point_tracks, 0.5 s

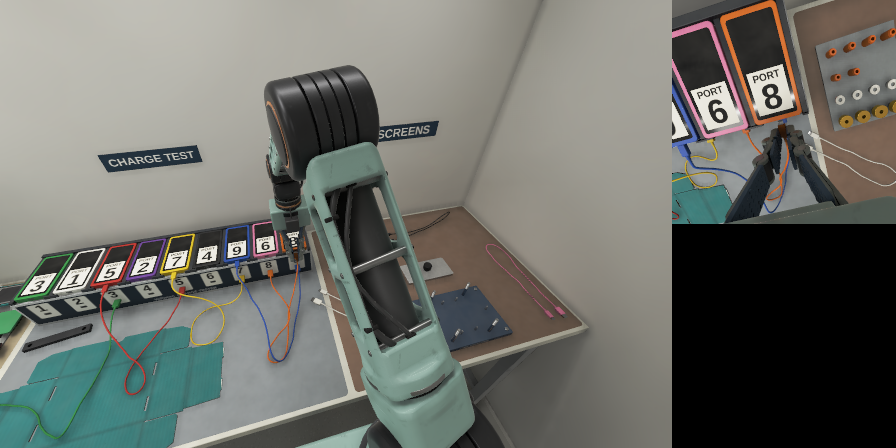R -117 86 779, 0 76 65, 97 -16 19, 11. Base. Camera 697, 0 -76 -65
0: (290.4, 220.9, 0.701)
1: (289.5, 253.5, 0.776)
2: (300.2, 251.6, 0.782)
base: (0.000, 0.000, 0.000)

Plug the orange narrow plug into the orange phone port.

0: (289.4, 216.9, 0.714)
1: (290.5, 248.9, 0.790)
2: (297.2, 247.7, 0.794)
